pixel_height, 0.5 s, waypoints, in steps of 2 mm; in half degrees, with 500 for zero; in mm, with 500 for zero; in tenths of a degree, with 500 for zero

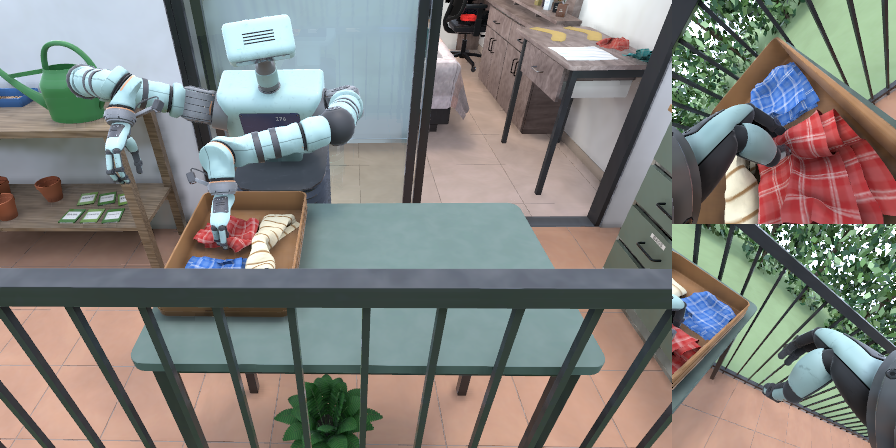R -479 476 858, 15 98 -11, -20 -8 -98, 40, tips 13 13 104, 18 66 105, 3 66 105. L -279 626 791, -1 100 6, -11 -6 99, 0, tips 7 -39 101, 18 -43 104, 5 -50 107. Base. Camera 1468, -1 59 81, 100 2 0

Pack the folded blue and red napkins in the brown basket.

R131174496500500500501t500500500i500500500m500500500 L223242420498501500515t507516504i499488501m498496499
